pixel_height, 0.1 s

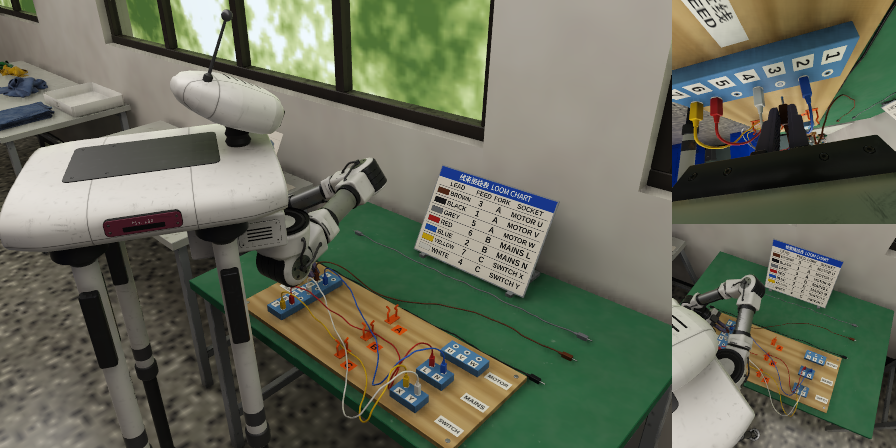R -116 986 1505, 48 72 -51, 73 0 69, 12. Base. Camera 1080, -2 48 88, 100 5 0

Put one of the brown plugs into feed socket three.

R312275082500500500488 B500500500
